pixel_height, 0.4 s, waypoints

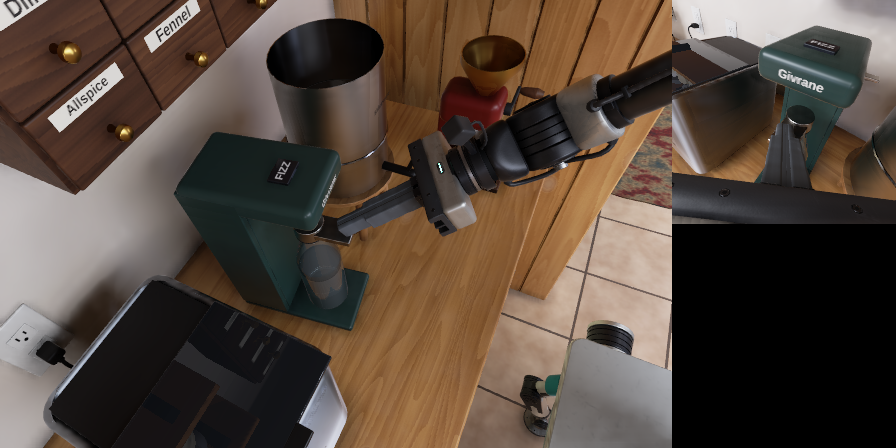R -42 501 357, -89 46 -9, -10 0 100, 0. Camera 759, -10 81 58, 99 12 0

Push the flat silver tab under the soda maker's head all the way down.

R372207288501500498540
